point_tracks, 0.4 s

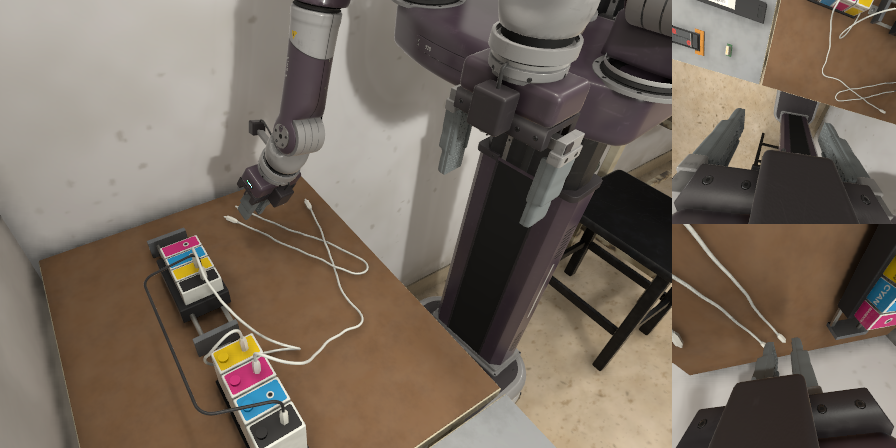R -160 -31 884, -46 49 74, -68 35 -65, 20. L 157 -41 472, -2 73 68, -62 -54 57, 94. Camera 662, 1 -73 -68
0: (273.7, 170.6, 0.795)
1: (259.0, 203.4, 0.897)
2: (242.1, 210.4, 0.871)
10: (524.6, 69.1, 0.391)
11: (447.2, 156.7, 0.505)
12: (538.6, 212.4, 0.440)

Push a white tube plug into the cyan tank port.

0: (278.5, 180.4, 0.829)
1: (253.2, 199.9, 0.929)
2: (240.9, 211.2, 0.902)
10: (524.6, 69.3, 0.391)
11: (447.2, 156.8, 0.505)
12: (538.7, 212.6, 0.440)
